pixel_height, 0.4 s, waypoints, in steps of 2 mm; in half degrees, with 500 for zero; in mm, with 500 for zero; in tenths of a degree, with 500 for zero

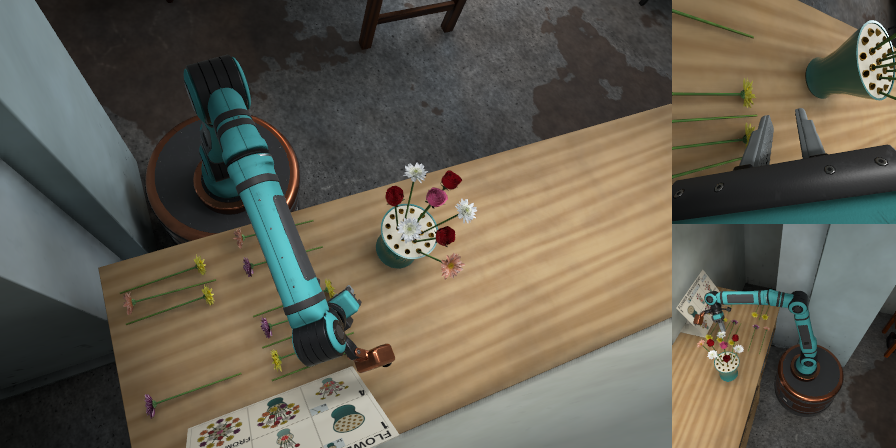R 130 1013 222, 31 77 55, 69 -58 43, 28. Base. Camera 1968, 10 92 37, 99 -11 0

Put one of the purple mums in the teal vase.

R316304462455449466500 B500500500
